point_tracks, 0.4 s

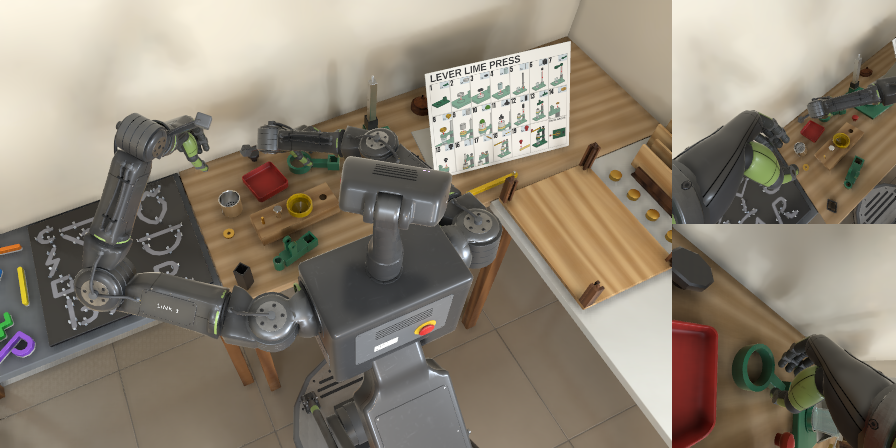R -74 -195 1661, 49 52 70, 9 -83 55, 34, tips 15 23 124, 21 71 126, 4 71 126, -12 72 122, -28 74 109. L -272 -138 1183, 28 50 82, 15 82 -55, 35, tips 16 -21 125, 21 -72 125, 5 -72 125, -13 -72 122, -27 -75 109. Base. Camera 1309, -3 -56 -83
0: (286.3, 128.2, 1.576)
1: (308.2, 162.0, 1.646)
2: (310.4, 147.6, 1.675)
3: (0.015, 0.023, 0.124)
4: (0.021, 0.071, 0.126)
5: (0.004, 0.071, 0.126)
6: (-0.012, 0.072, 0.122)
7: (-0.028, 0.074, 0.109)
10: (171.6, 117.3, 1.084)
11: (202.0, 165.7, 1.168)
12: (201.2, 145.1, 1.198)
13: (0.016, -0.021, 0.125)
14: (0.021, -0.072, 0.125)
15: (0.005, -0.072, 0.125)
16: (-0.013, -0.072, 0.122)
17: (-0.027, -0.075, 0.109)
base: (0.000, 0.000, 0.000)

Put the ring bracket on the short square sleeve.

0: (291.0, 134.8, 1.594)
1: (312.9, 167.6, 1.663)
2: (314.3, 153.3, 1.693)
4: (0.021, 0.072, 0.125)
5: (0.004, 0.072, 0.125)
6: (-0.013, 0.073, 0.122)
10: (171.8, 117.3, 1.084)
11: (202.2, 165.9, 1.168)
12: (201.4, 145.0, 1.198)
14: (0.021, -0.073, 0.125)
15: (0.004, -0.072, 0.125)
